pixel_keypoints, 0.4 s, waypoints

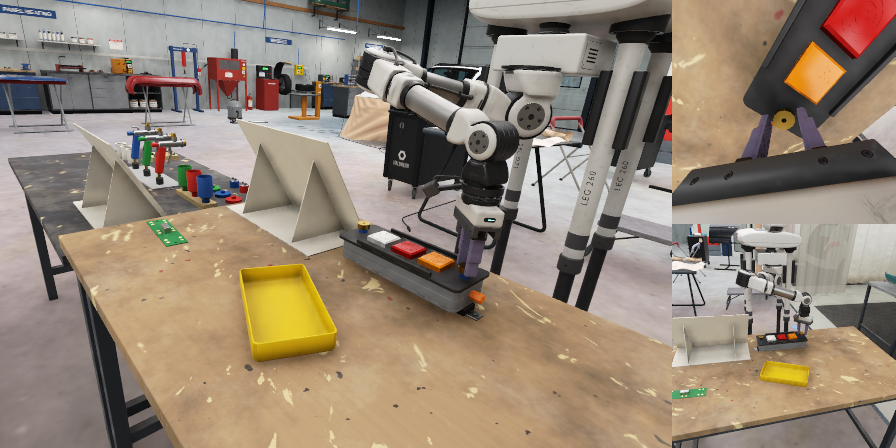R 240 74 727, -6 93 35, 0 -35 94, 36. Base. Camera 407, 6 -93 -36

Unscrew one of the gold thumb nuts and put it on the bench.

R642465501626564514632552487
